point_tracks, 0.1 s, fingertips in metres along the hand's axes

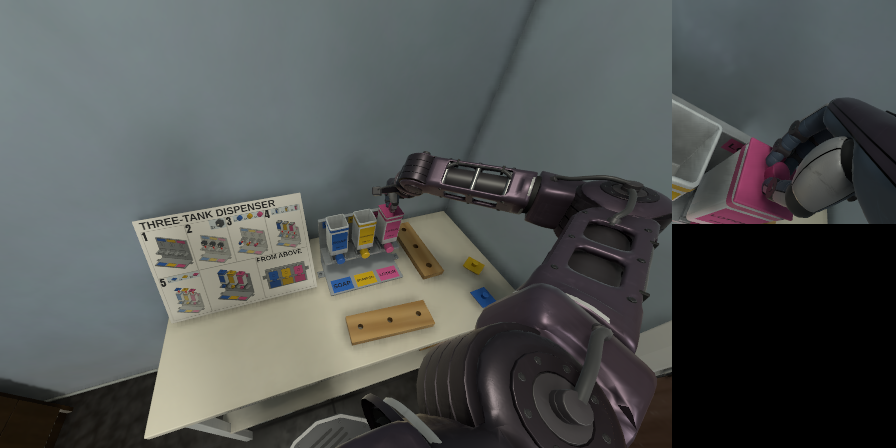R 152 -49 658, 4 68 73, -3 -73 68, 8, tips 13 28 103, 20 48 105, 4 49 105, -8 36 47, -18 35 42. Base. Head -36 45. Camera 680, 0 -71 -71
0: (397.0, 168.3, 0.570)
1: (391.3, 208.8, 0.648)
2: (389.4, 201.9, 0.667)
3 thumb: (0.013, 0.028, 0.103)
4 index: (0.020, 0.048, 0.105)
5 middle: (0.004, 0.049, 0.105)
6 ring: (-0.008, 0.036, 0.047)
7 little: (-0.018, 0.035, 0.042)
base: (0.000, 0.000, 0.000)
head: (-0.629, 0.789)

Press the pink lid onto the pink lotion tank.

0: (396.7, 172.7, 0.579)
1: (391.2, 211.4, 0.660)
2: (389.9, 206.5, 0.673)
3 thumb: (0.016, 0.054, 0.092)
4 index: (0.017, 0.034, 0.099)
5 middle: (0.004, 0.036, 0.098)
6 ring: (-0.009, 0.036, 0.047)
